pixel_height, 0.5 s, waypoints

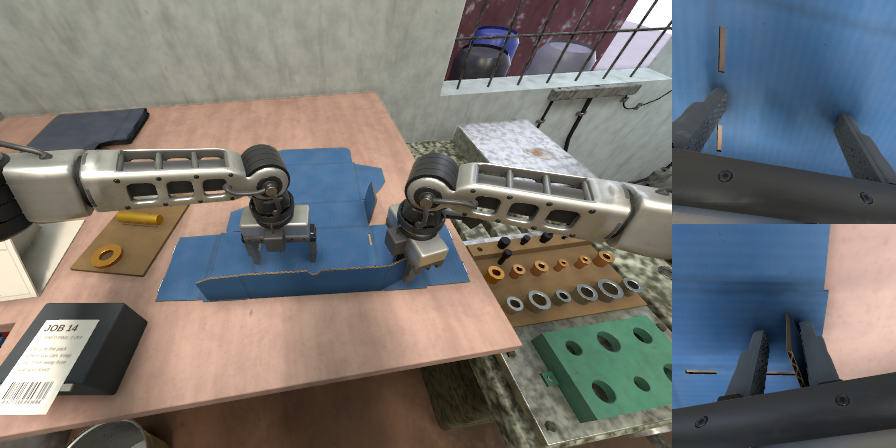R 128 449 288, 0 100 0, 31 0 -95, 30. L -101 455 318, 0 100 1, 100 0 4, 99. Base. Head 0 49. Camera 470, 0 75 66, 100 0 0

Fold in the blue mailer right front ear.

R380255019500457500499 L284262000499499500501 B500500500
